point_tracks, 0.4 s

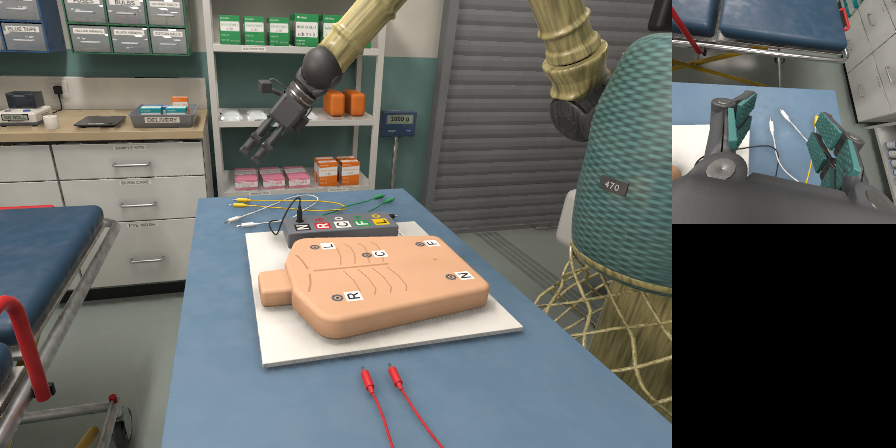R -180 -170 978, -66 68 32, 4 -40 92, 77. Base. Camera 435, 3 -92 -40
0: (288.7, 107.6, 0.939)
1: (250.7, 153.4, 0.933)
2: (259.5, 143.1, 1.022)
base: (0.000, 0.000, 0.000)

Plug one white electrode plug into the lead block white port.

0: (287.9, 116.3, 0.977)
1: (251.3, 157.2, 0.936)
2: (245.6, 146.1, 1.026)
